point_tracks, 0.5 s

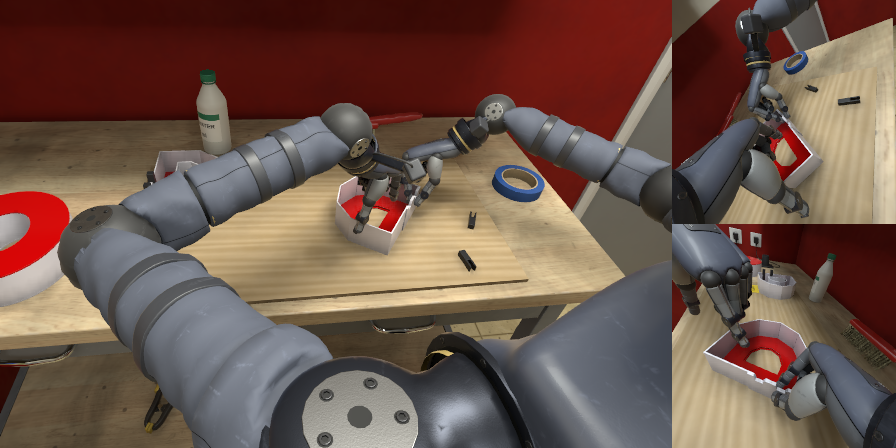R 150 -54 869, -24 92 32, -91 -32 26, 1, tips 16 30 124, 18 46 124, 6 46 62, -10 43 55, -22 42 51. L 74 -25 755, -6 74 67, -60 51 -62, 70, tips 15 12 123, 16 -102 125, 6 -44 76, -10 -40 68, -21 -39 63. Base. Camera 587, 6 -74 -67
0: (427.0, 138.3, 0.831)
1: (413.9, 197.8, 0.867)
2: (404.2, 194.7, 0.872)
3: (0.016, 0.030, 0.124)
4: (0.018, 0.046, 0.124)
5: (0.006, 0.046, 0.062)
6: (-0.010, 0.043, 0.055)
7: (-0.022, 0.042, 0.051)
10: (386.6, 150.9, 0.675)
11: (362.5, 221.8, 0.727)
12: (390.1, 196.7, 0.783)
13: (0.015, 0.012, 0.123)
14: (0.016, -0.102, 0.125)
15: (0.006, -0.044, 0.076)
16: (-0.010, -0.040, 0.068)
17: (-0.021, -0.039, 0.063)
base: (0.000, 0.000, 0.000)

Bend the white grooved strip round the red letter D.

0: (426.9, 138.3, 0.831)
1: (413.7, 197.8, 0.867)
2: (404.3, 194.8, 0.872)
3: (0.017, 0.039, 0.122)
4: (0.019, 0.039, 0.121)
6: (-0.010, 0.043, 0.056)
7: (-0.021, 0.041, 0.051)
10: (386.4, 150.1, 0.667)
11: (363.0, 218.1, 0.727)
12: (387.3, 198.3, 0.771)
13: (0.015, 0.001, 0.124)
14: (0.015, -0.090, 0.125)
15: (0.006, -0.044, 0.074)
16: (-0.010, -0.040, 0.067)
17: (-0.021, -0.039, 0.059)
